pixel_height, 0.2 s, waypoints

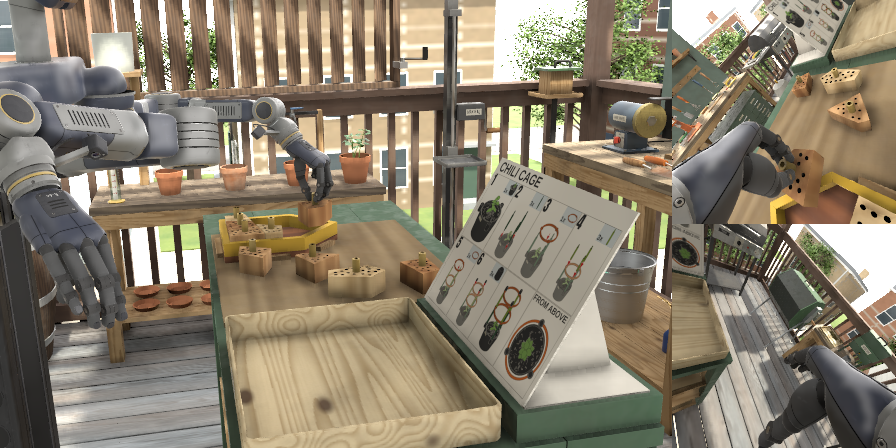R -300 309 794, 3 100 -4, 75 -5 -66, 96, tips 15 -12 123, 21 106 124, 4 106 125, -13 107 122, -28 104 102. L -64 405 1711, 5 100 -2, -89 5 45, 7, tips 15 -35 124, 24 -57 125, 6 -58 125, -10 -43 56, -22 -42 51. Base. Camera 559, -1 27 96, 100 3 0

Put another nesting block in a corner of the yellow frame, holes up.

R088302249 L295193154499524501493t501489497i499505498m500506498r500501500l500500500 B500500500
